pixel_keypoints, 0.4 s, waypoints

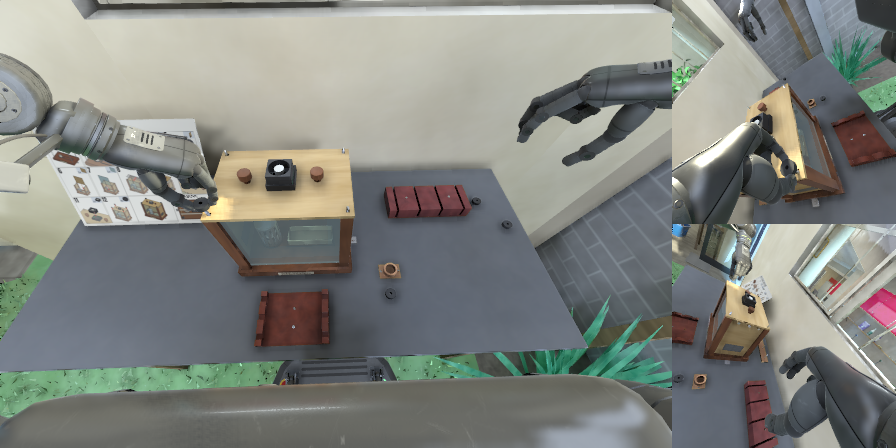R 330 -123 371, -17 44 88, -82 -56 12, 61, tips 15 9 125, 24 84 125, 6 84 126, -10 40 66, -22 39 60. L -233 -38 410, 0 55 84, -96 25 -16, 10, tips 15 -30 124, 15 -64 126, 7 -46 63, -10 -42 56, -22 -42 51. Base. Head -2 54. Camera 615, 0 -55 -84

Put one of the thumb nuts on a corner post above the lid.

R814262500733400501688361500t500500500i500500500m500499500r500500499l501500499 L323385516359471515371467510t500492498i501509498m500501501r500500500l500500500 B500500500 E500500
